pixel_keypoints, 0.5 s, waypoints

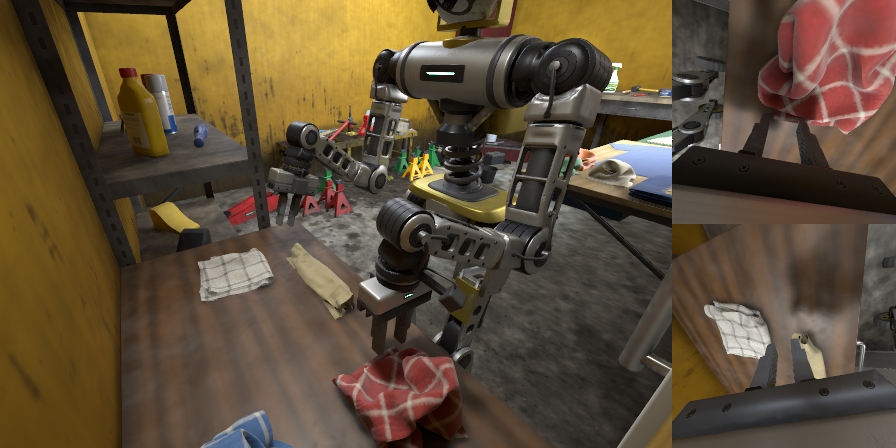R -125 -9 789, -23 95 23, 80 6 59, 20. L 87 189 520, -3 90 43, -84 22 -51, 37. Base. Camera 1269, -2 -89 -46

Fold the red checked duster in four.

L556600527538698528564676524 B500500500
